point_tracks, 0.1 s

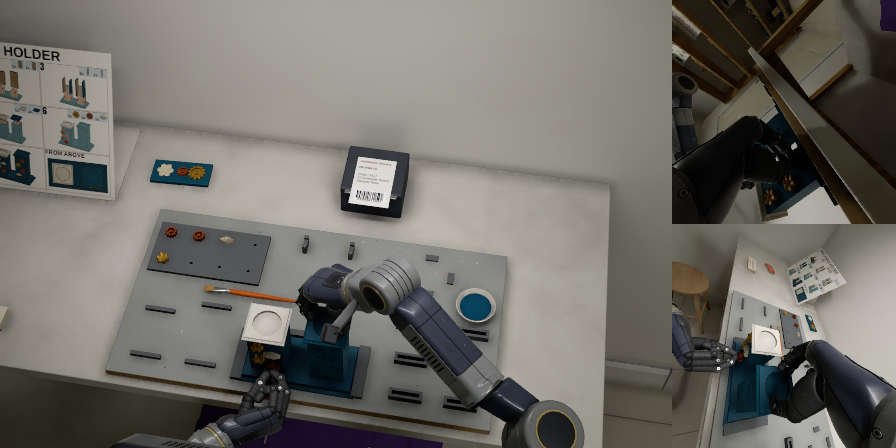R -16 157 1655, 2 58 81, -76 -52 39, 41, tips 15 19 124, 24 75 125, 6 75 125, -10 40 66, -21 39 59. L -113 263 1741, 17 -81 56, -98 -18 4, 0, tips 15 -41 124, 24 -51 125, 7 -51 125, -10 -40 66, -21 -39 59. Base. Camera 1621, -2 -58 -81
0: (323.3, 280.1, 1.558)
1: (339.6, 330.4, 1.644)
2: (311.0, 309.5, 1.667)
3: (0.015, 0.019, 0.124)
4: (0.024, 0.075, 0.125)
5: (0.006, 0.075, 0.125)
6: (-0.010, 0.040, 0.066)
7: (-0.021, 0.039, 0.059)
10: (253.7, 442.1, 1.673)
11: (263.3, 375.7, 1.741)
12: (274.7, 377.9, 1.740)
13: (0.015, -0.041, 0.124)
14: (0.024, -0.051, 0.125)
15: (0.007, -0.051, 0.125)
16: (-0.010, -0.040, 0.066)
17: (-0.021, -0.039, 0.059)
base: (0.000, 0.000, 0.000)

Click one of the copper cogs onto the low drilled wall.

0: (324.5, 283.4, 1.566)
1: (341.5, 334.0, 1.650)
2: (311.6, 312.1, 1.675)
3: (0.014, 0.016, 0.125)
4: (0.024, 0.075, 0.126)
10: (254.3, 438.9, 1.677)
11: (263.7, 372.8, 1.745)
12: (275.4, 375.1, 1.744)
13: (0.016, -0.049, 0.122)
14: (0.023, -0.045, 0.123)
15: (0.006, -0.044, 0.122)
16: (-0.010, -0.040, 0.063)
17: (-0.020, -0.039, 0.056)
